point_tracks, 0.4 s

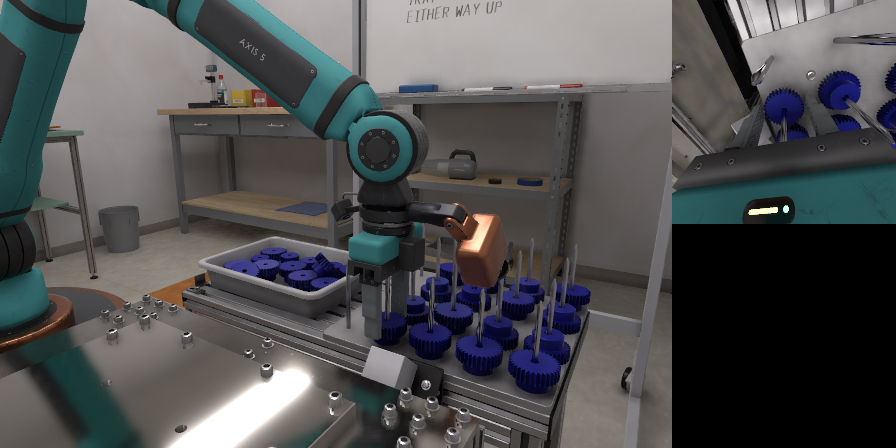R 66 124 595, 2 97 25, 58 -21 78, 58. Camera 300, -1 -97 -25
0: (386.6, 229.0, 0.565)
1: (369.9, 328.9, 0.564)
2: (399.5, 306.5, 0.625)

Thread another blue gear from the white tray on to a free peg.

0: (383.4, 164.8, 0.552)
1: (365.8, 266.7, 0.552)
2: (397.2, 250.2, 0.613)
